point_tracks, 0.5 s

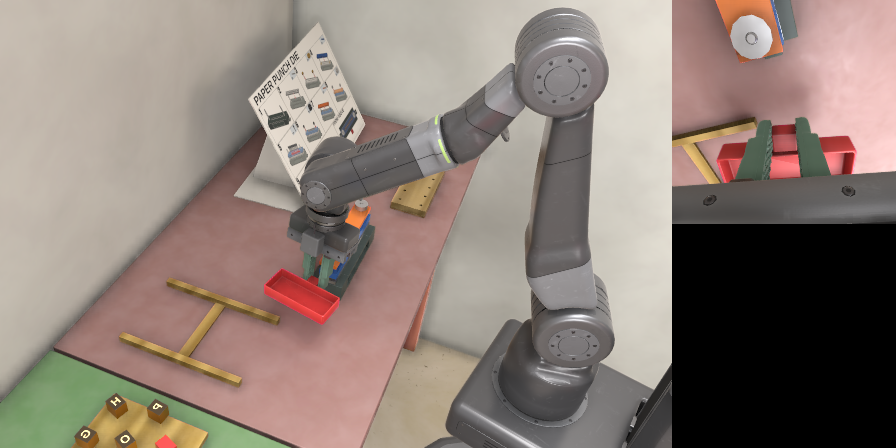R -35 94 1129, -15 82 55, 85 39 -36, 20. Base. Camera 908, 7 -76 -65
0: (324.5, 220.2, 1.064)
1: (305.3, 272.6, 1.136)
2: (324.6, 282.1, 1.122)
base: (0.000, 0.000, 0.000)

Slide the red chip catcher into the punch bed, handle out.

0: (385.6, 188.3, 1.085)
1: (366.7, 238.8, 1.165)
2: (370.5, 246.2, 1.151)
